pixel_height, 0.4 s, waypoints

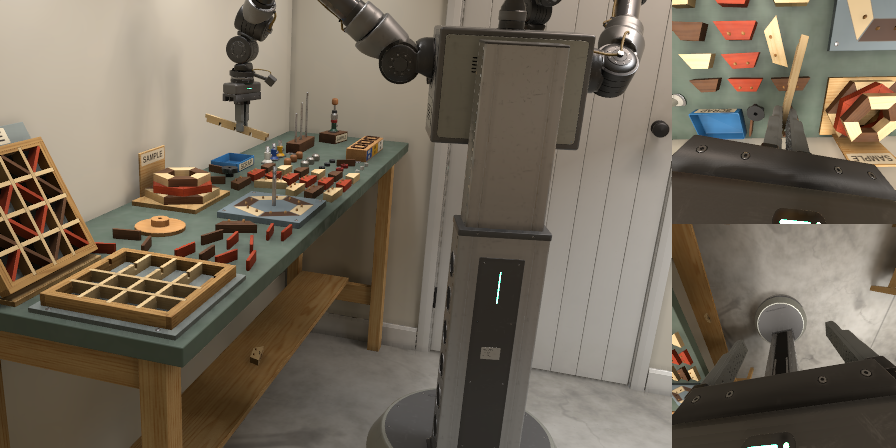R 560 204 2042, 0 100 -1, 100 0 -5, 110. L -244 339 1906, 0 100 -1, -51 -1 -86, 7. Base. Camera 505, 1 30 95, 100 -5 0

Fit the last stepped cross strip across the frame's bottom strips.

R524084303501500500500 L241126167501501500493 B408498530
